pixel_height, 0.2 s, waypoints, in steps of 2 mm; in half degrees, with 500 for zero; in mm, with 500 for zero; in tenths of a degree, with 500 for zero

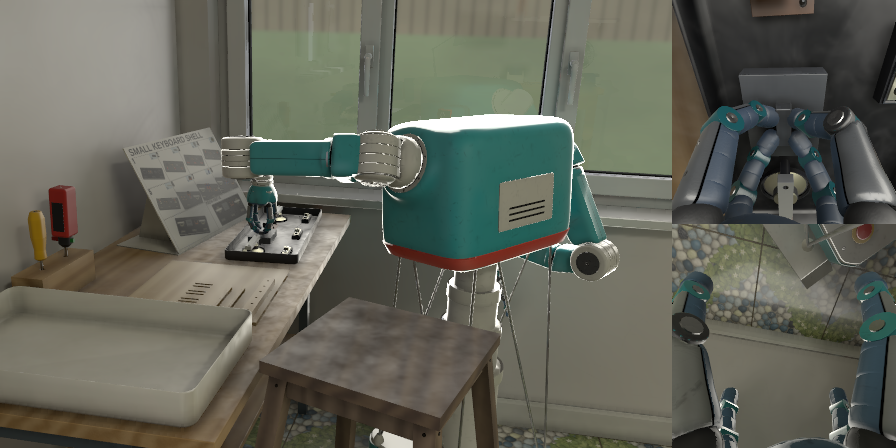R 444 738 1695, 0 100 -3, -73 2 69, 126, tips 0 -73 123, 72 0 123, 0 72 123, -72 0 123. L -189 526 1698, 0 100 0, 80 0 60, 13, tips 0 13 122, 14 0 122, 0 -14 123, -14 0 122. Base. Camera 1291, 1 29 96, 100 -3 0

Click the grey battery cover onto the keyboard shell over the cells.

R484304276499500501500 L261227384500500500495t500501500i501500500m500499500r499500500 B501500500
